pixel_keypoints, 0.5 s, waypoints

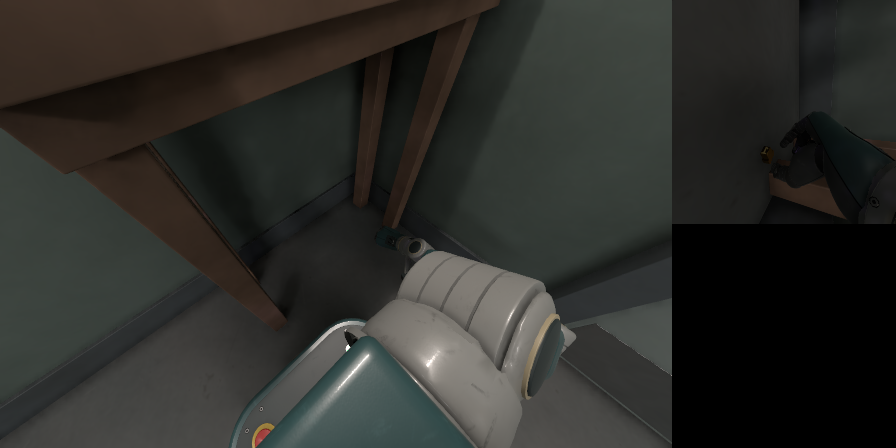R 200 56 910, 19 -11 98, -96 -25 16, 15, tips 15 26 125, 15 68 126, 6 44 75, -10 40 66, -22 39 59. Base. Head -42 55. Camera 816, 0 -57 -82

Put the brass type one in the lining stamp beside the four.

R548533525550525523545523521t500500500i500500500m500500500r500500500l500500500 B500500500
